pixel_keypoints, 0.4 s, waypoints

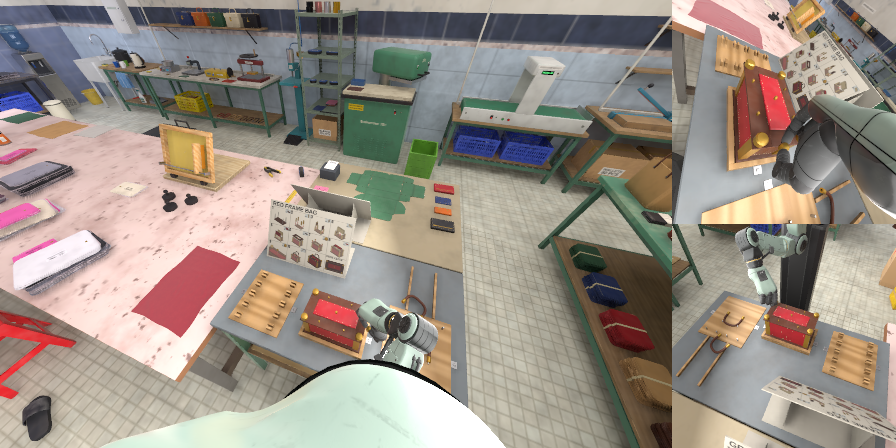R 110 350 749, 2 71 71, -55 -59 60, 3, tips 22 39 128, 25 68 131, 8 53 76, -14 51 67. Base. Head 23 46. Camera 940, 0 -70 -72

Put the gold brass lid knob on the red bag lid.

R507602516507630520504625511t501505498i501495498m500500500r500500500 B500500500
